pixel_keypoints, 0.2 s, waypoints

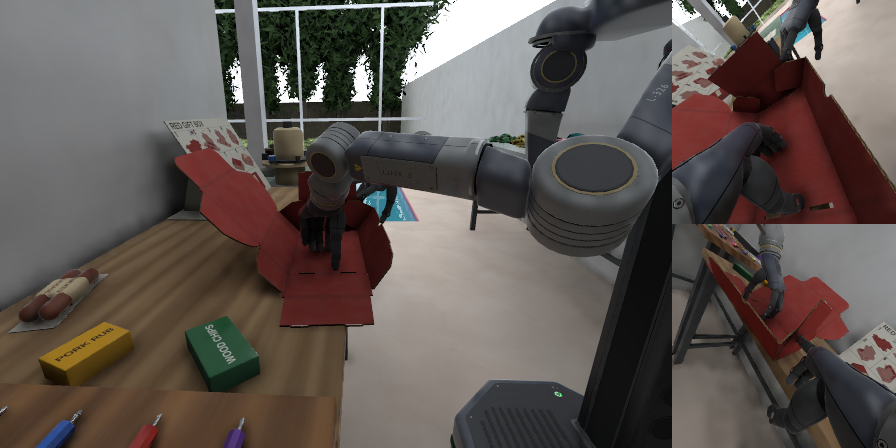R 99 -18 886, -22 96 17, -82 -9 -56, 76, tips 17 19 124, 27 147 93, 4 74 125, -12 74 122, -28 77 110. L -12 58 665, 1 95 30, 23 29 -93, 71, tips 15 -4 125, 21 -89 125, 4 -92 126, -12 -90 122, -28 -92 108. Base. Camera 1064, -1 -95 -32

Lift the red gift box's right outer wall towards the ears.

R540418474544487482521489474t500500500i501504493m500500500r500500500l500501500 L493459505501564497490537506t500499500i500500500m501501501r500500500l500500500 B500500500
